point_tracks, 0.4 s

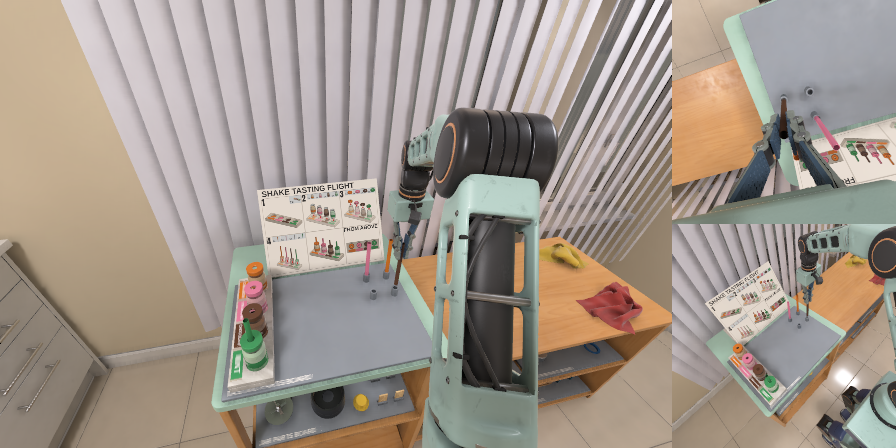R 185 77 787, 0 82 57, -99 9 -14, 10. Base. Camera 698, 0 -82 -57
0: (406.8, 214.7, 0.719)
1: (405.6, 249.9, 0.789)
2: (395.4, 251.0, 0.785)
base: (0.000, 0.000, 0.000)

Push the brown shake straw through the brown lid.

0: (405.0, 211.3, 0.711)
1: (402.2, 247.3, 0.780)
2: (395.2, 248.1, 0.777)
